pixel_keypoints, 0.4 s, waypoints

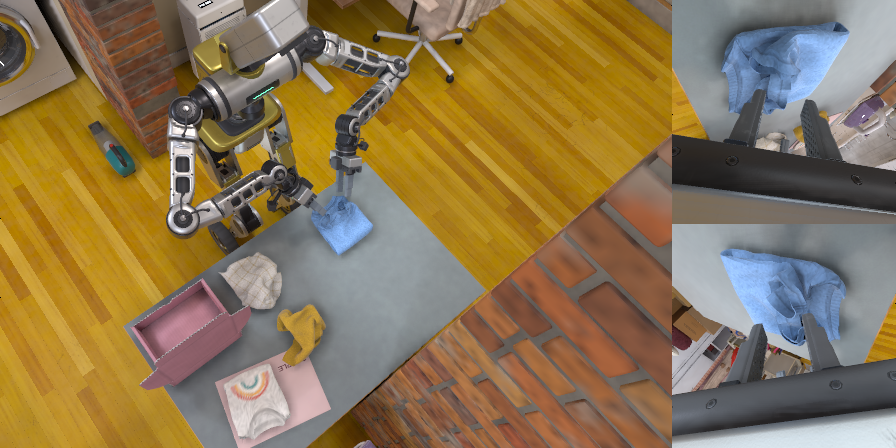R -56 -47 1628, 58 49 65, -55 -36 76, 37. L 25 -106 1656, -5 92 40, 55 36 -75, 37. Base. Camera 1546, 8 -42 -90

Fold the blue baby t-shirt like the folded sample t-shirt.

R476479475495503502486487488 L529424476520475501511461487 B500500500
